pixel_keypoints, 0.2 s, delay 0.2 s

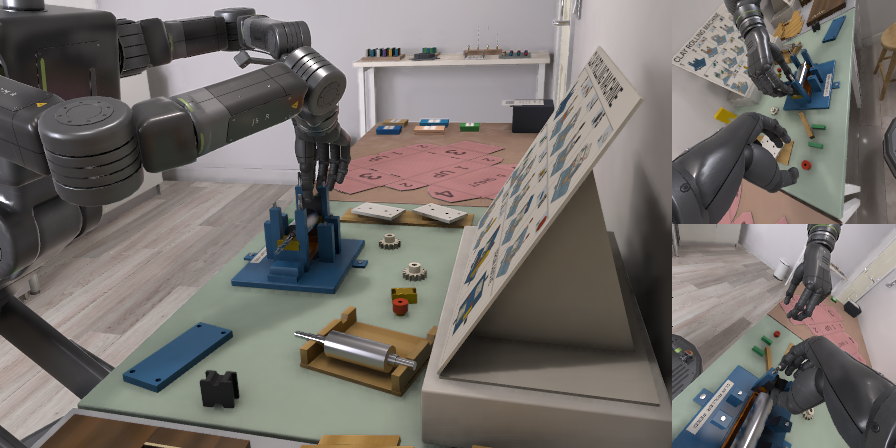R -40 -59 1027, -6 91 42, 17 -40 90, 29, tips 15 24 124, 21 68 125, 4 68 125, -13 69 122, -28 71 109. L -52 -138 1193, 5 94 34, -41 -30 86, 39, tips 15 -20 124, 24 -73 125, 6 -74 125, -10 -40 66, -22 -39 59. Base. Camera 402, -5 -94 -34

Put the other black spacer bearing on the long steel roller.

R477306488470425486476410491t500499500i500503500m500503500r500503500l500503500 L467293500t500500500m500500500r500500500l500501499 B500500500
